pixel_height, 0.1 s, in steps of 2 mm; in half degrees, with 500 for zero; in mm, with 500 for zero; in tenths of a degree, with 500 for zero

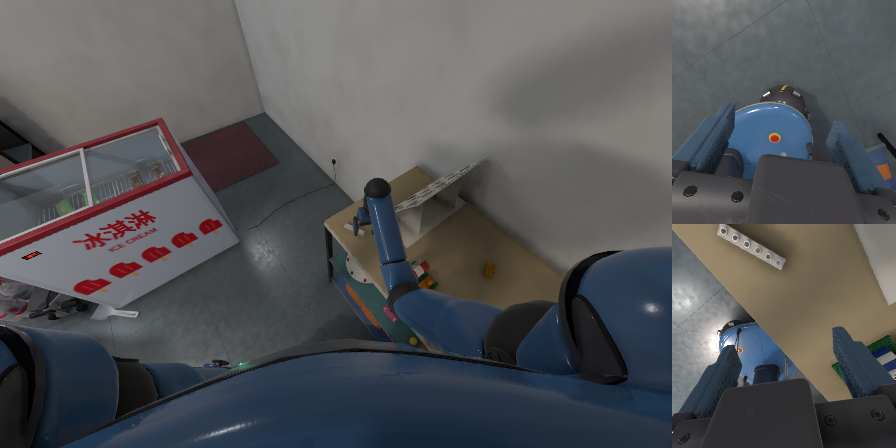R 126 731 449, 1 100 0, 98 -1 18, 94. L -459 1081 -32, 0 100 0, 6 0 100, 94. Base. Camera 1732, 0 84 54, 100 0 0

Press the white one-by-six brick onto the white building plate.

R368229501500500500500 L219378326500500500500 B500500500
